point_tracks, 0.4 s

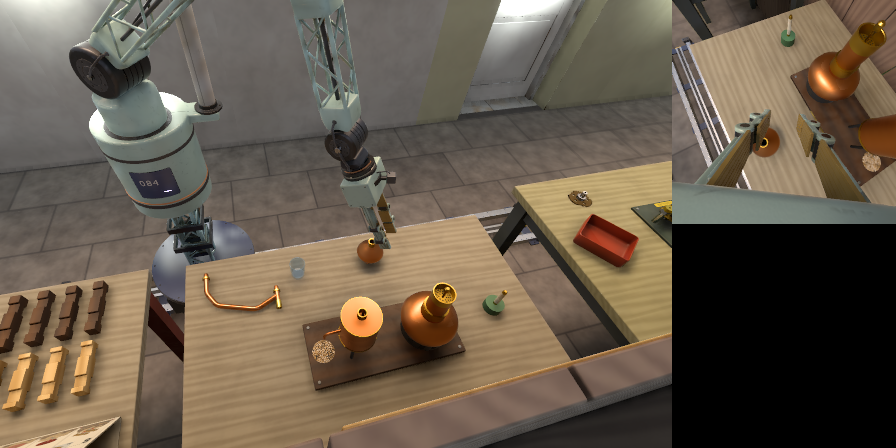R 152 31 1031, 38 71 60, -36 71 -61, 54. Base. Camera 1027, 5 -63 -78
0: (373.3, 203.9, 0.960)
1: (388.8, 224.7, 1.054)
2: (382.2, 242.5, 1.009)
base: (0.000, 0.000, 0.000)

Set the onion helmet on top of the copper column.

0: (361.1, 203.2, 1.030)
1: (375.7, 221.7, 1.128)
2: (370.2, 238.6, 1.083)
